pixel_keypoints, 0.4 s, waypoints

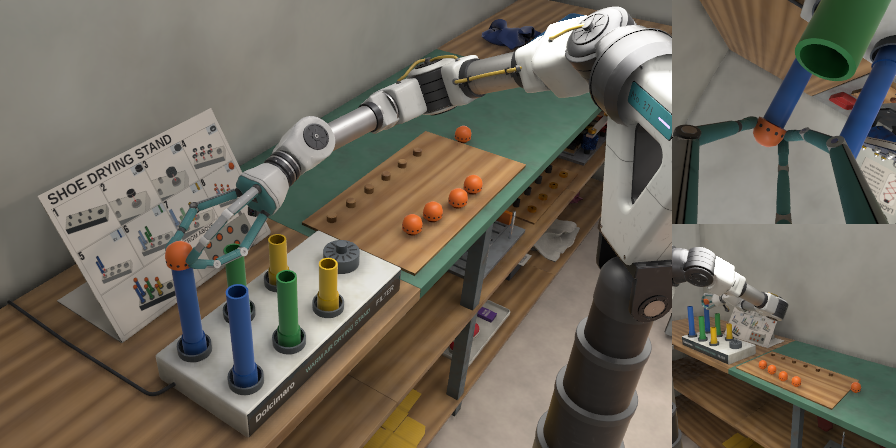R -216 53 1045, -58 66 -49, 80 34 -49, 23, tips 0 -46 198, 3 2 200, -3 1 199. Base. Camera 1742, 1 -81 -58

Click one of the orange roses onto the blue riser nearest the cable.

R408484506341546514376574499t500536492i456475470m544476471 B500500500
